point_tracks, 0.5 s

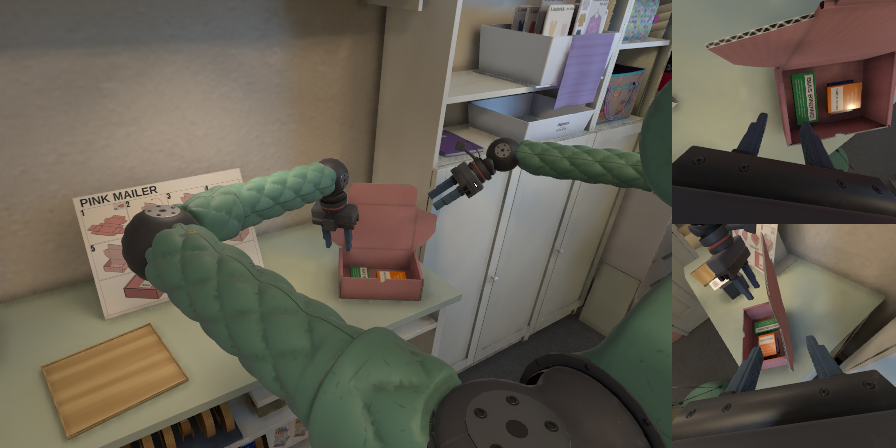R 271 -67 1281, -79 55 27, -1 -46 89, 60. L 7 53 1247, 10 80 59, 93 13 -33, 46. Base. Camera 782, 4 -87 -49
0: (473.4, 173.1, 1.248)
1: (437.8, 204.7, 1.245)
2: (432.0, 192.6, 1.316)
10: (333.1, 205.9, 1.175)
11: (349.4, 245.0, 1.236)
12: (326.2, 241.3, 1.258)
base: (0.000, 0.000, 0.000)

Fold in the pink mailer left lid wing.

0: (473.5, 173.0, 1.248)
1: (437.9, 204.7, 1.244)
2: (432.1, 192.5, 1.316)
10: (305.3, 202.5, 1.165)
11: (327.4, 240.2, 1.223)
12: (310.6, 234.2, 1.258)
base: (0.000, 0.000, 0.001)
